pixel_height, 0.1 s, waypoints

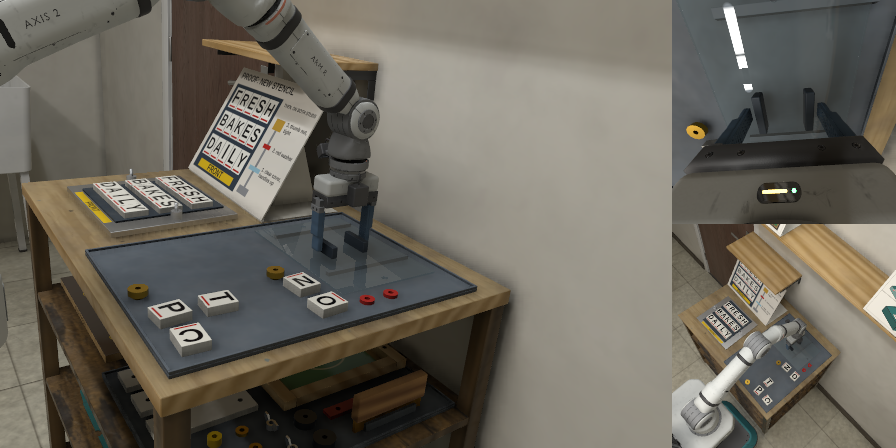R 45 395 993, 0 100 0, 82 0 58, 94. Base. Camera 434, 3 35 94, 100 -9 0

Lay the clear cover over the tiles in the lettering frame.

R340239038 B500500500
